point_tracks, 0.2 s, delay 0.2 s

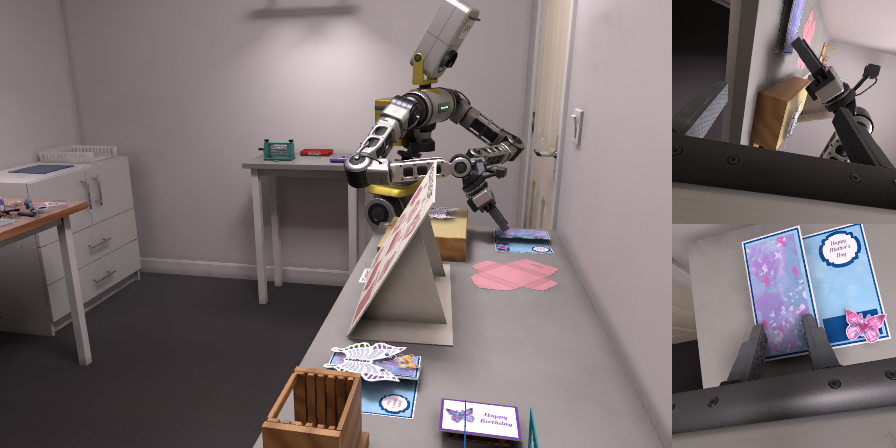R 475 1 1570, 61 79 9, -22 27 -94, 38. L 465 -105 1772, -7 59 -81, -10 -81 -58, 110. Base. Camera 488, -2 -96 -28
0: (477.7, 189.7, 1.560)
1: (501.7, 220.6, 1.597)
2: (503.1, 226.2, 1.543)
10: (475.3, 170.9, 1.869)
11: (481.2, 172.7, 1.735)
12: (479.1, 206.8, 1.810)
base: (0.000, 0.000, 0.000)

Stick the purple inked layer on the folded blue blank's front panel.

0: (484.3, 190.0, 1.556)
1: (508.4, 223.0, 1.577)
2: (508.9, 224.9, 1.558)
10: (475.3, 170.9, 1.869)
11: (481.3, 172.7, 1.735)
12: (479.1, 206.8, 1.810)
